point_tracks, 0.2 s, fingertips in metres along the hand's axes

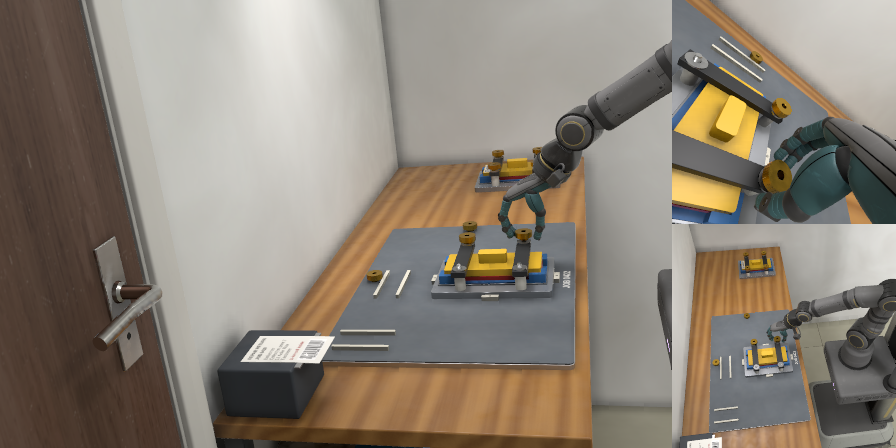R 333 15 1414, 14 94 31, -77 -9 63, 35, tips 13 15 105, 20 63 105, 5 63 105. Base. Camera 1338, -14 -94 -31
0: (518.7, 166.1, 1.377)
1: (537.7, 233.0, 1.397)
2: (509.1, 229.8, 1.432)
3 thumb: (0.013, 0.015, 0.105)
4 index: (0.020, 0.063, 0.105)
5 middle: (0.005, 0.063, 0.105)
base: (0.000, 0.000, 0.000)

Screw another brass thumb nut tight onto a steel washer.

0: (518.7, 167.7, 1.379)
1: (539.4, 231.7, 1.410)
2: (507.4, 233.6, 1.423)
3 thumb: (0.012, 0.015, 0.105)
